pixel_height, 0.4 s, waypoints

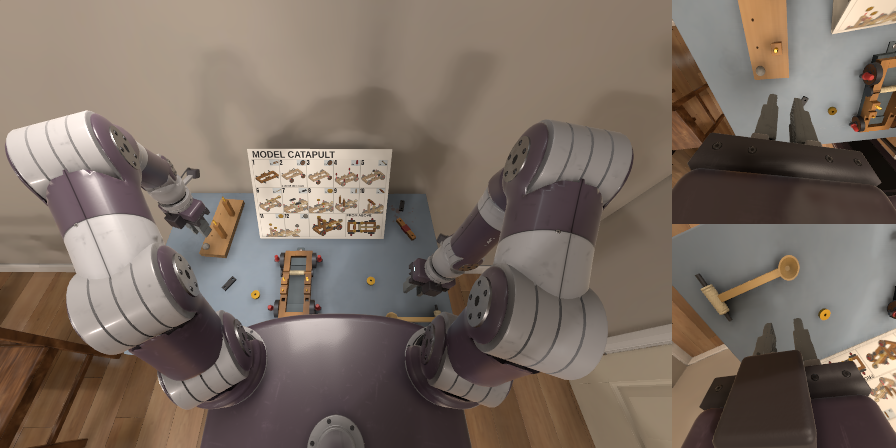R 208 703 244, -21 98 0, -96 -21 16, 28. L -370 635 387, 1 100 0, 94 -1 -33, 21. Base. Head 0 57. Camera 806, 0 84 54, 100 0 0

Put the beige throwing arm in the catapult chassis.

R425294096485565502500 L200229171 B500500500
